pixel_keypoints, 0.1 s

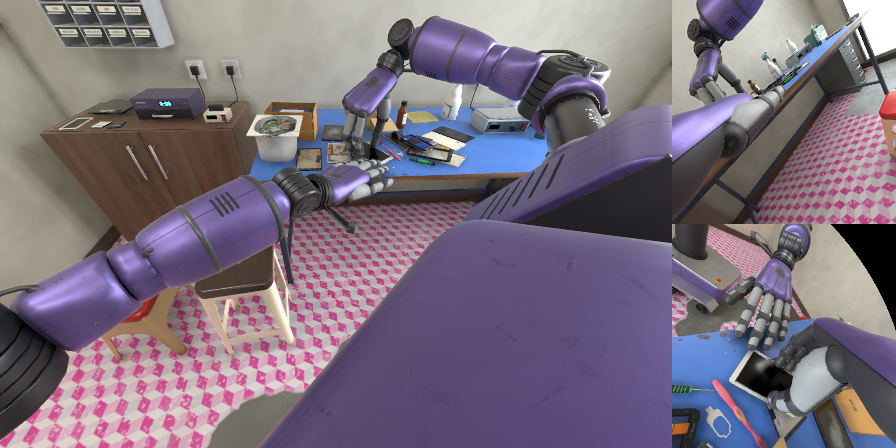R 111 -292 909, -1 68 73, -77 45 -44, 59, tips 24 37 218, 42 119 219, 11 124 220, -18 75 98, -39 74 89. L 75 -41 816, 22 46 86, -50 81 -31, 51, tips 97 -182 130, 46 -250 171, 7 -268 178, -31 -254 171, -70 -215 149. Camera 1120, 1 -74 -68

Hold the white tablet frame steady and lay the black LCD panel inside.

R532333501535378498522387504t502501500i500506500m500502500r501494510l501498508 L515449503517492503525471501t500500500i501497496m499504504
